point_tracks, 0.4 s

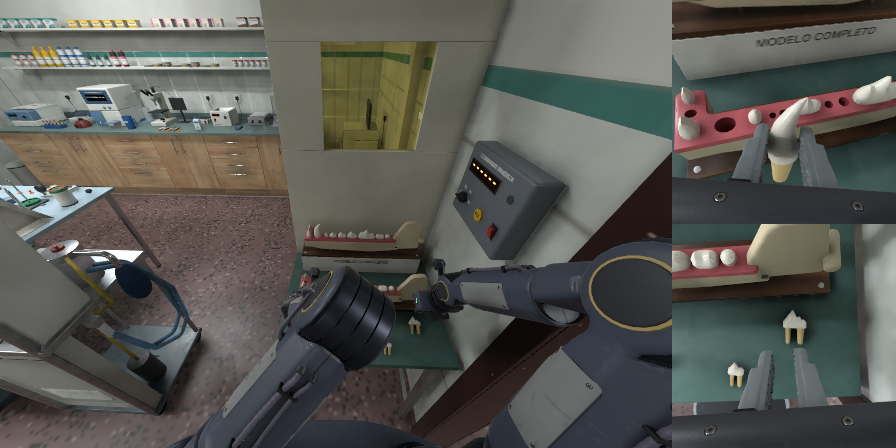R 265 255 670, 0 53 85, 100 0 0, 17. L -31 229 761, 28 6 96, 94 20 -28, 26. Base. Camera 789, 0 -78 -62
0: (439.5, 298.6, 0.568)
1: (417.4, 308.1, 0.670)
2: (429.9, 308.2, 0.670)
10: (312.9, 300.1, 0.646)
11: (332.4, 292.4, 0.754)
12: (319.7, 288.5, 0.767)
base: (0.000, 0.000, 0.000)

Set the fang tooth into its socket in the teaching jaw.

0: (439.6, 298.7, 0.568)
1: (417.4, 308.2, 0.670)
2: (430.0, 308.2, 0.670)
10: (300.7, 301.7, 0.650)
11: (320.6, 282.8, 0.758)
12: (308.7, 279.9, 0.767)
